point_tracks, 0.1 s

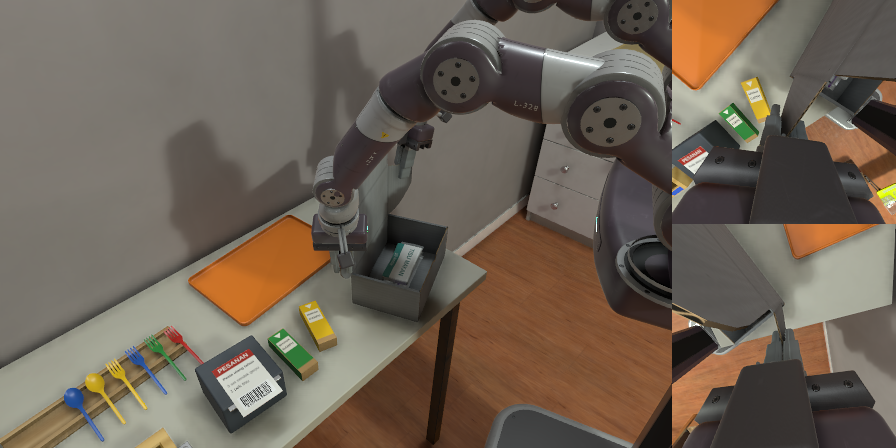R 153 -122 1131, -13 85 51, -61 -47 64, 6. L 14 77 935, 7 64 76, 100 0 -9, 13. Base. Camera 796, -5 -79 -61
0: (411.6, 121.0, 1.071)
1: (404.8, 172.7, 1.123)
2: (397.2, 168.3, 1.140)
10: (338.3, 222.9, 0.844)
11: (350.7, 263.1, 0.934)
12: (333.6, 262.9, 0.937)
base: (0.000, 0.000, 0.000)

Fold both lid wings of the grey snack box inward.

0: (414.7, 122.9, 1.062)
1: (406.0, 174.5, 1.117)
2: (399.6, 169.4, 1.135)
10: (347.0, 221.9, 0.844)
11: (356.3, 261.8, 0.936)
12: (339.3, 263.5, 0.935)
